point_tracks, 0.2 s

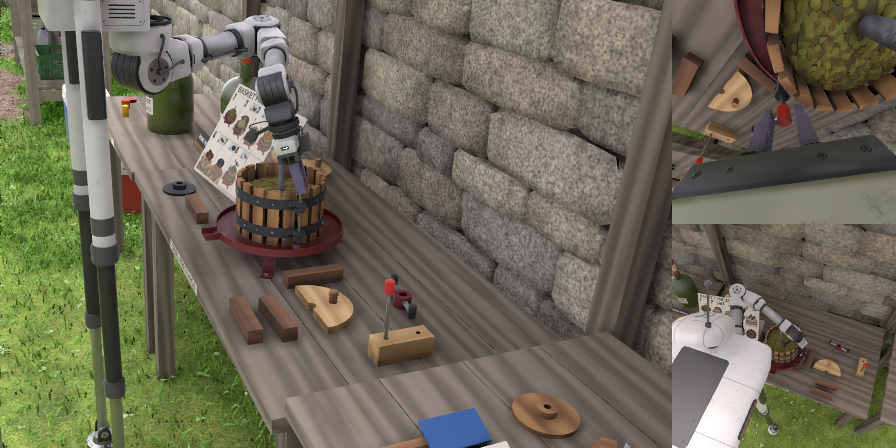R -76 -86 1658, 26 90 35, 9 -39 92, 28. Base. Camera 794, 7 -92 -40
0: (285.9, 133.8, 1.615)
1: (299.6, 188.1, 1.635)
2: (302.4, 180.7, 1.680)
base: (0.000, 0.000, 0.000)

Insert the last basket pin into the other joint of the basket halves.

0: (283.6, 127.4, 1.610)
1: (297.4, 181.9, 1.630)
2: (300.3, 174.7, 1.674)
